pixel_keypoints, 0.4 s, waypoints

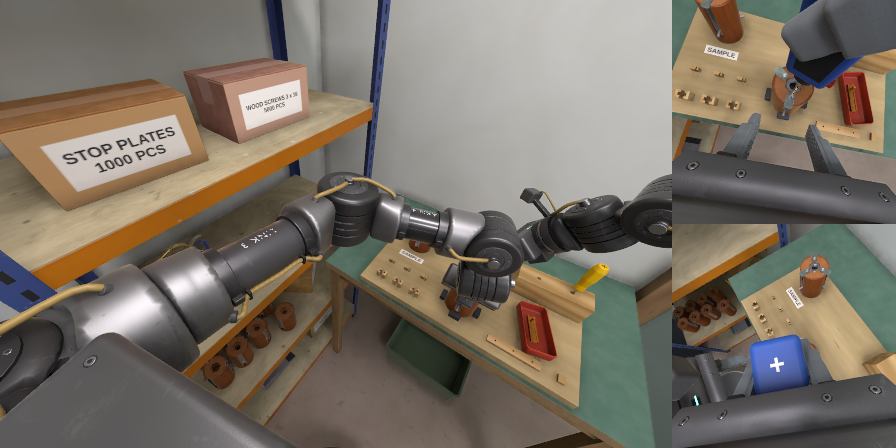R 364 60 594, -31 29 91, 83 -38 41, 42. L 321 164 614, 33 34 88, 79 41 -46, 59. Base. Camera 740, 0 -74 -67

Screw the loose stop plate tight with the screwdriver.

R701523517643546518656533510 L636588504645610503612585503 B500500500
